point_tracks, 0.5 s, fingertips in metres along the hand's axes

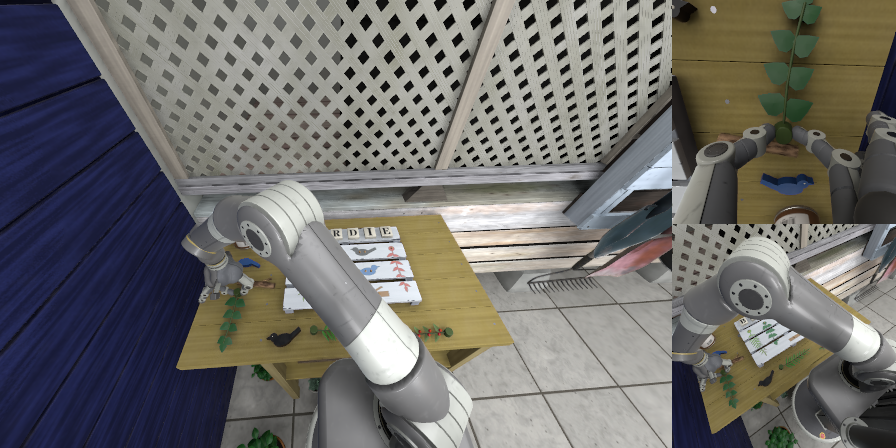R -360 242 811, 0 70 71, -100 3 -3, 19, tips 0 -23 176, 30 111 168, 0 19 178, -30 111 168. Base. Camera 811, 0 -70 -71
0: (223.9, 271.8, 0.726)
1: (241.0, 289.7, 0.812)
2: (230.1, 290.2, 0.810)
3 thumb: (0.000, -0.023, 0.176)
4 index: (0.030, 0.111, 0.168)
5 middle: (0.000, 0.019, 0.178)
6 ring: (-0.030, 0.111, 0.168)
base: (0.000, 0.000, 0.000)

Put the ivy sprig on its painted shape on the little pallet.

0: (221.0, 267.5, 0.708)
1: (236.8, 286.5, 0.793)
2: (229.8, 286.7, 0.793)
3 thumb: (0.000, -0.018, 0.175)
4 index: (0.030, 0.102, 0.173)
5 middle: (0.000, 0.012, 0.176)
6 ring: (-0.030, 0.103, 0.172)
